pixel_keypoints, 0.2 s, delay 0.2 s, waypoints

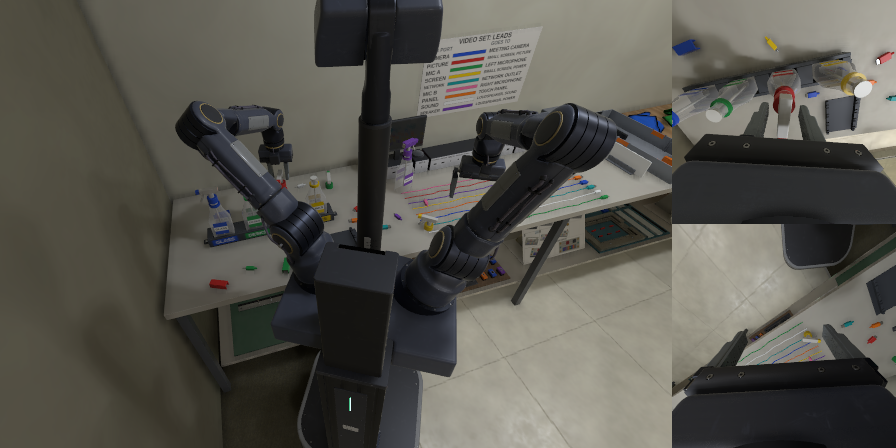R 405 -84 1019, 3 73 69, -97 -14 20, 110. L -204 -174 1256, 3 73 69, 100 -2 -2, 43. Base. Camera 970, -3 -73 -69

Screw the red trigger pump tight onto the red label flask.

R646405499 L438382497452426498435427497 B500500500
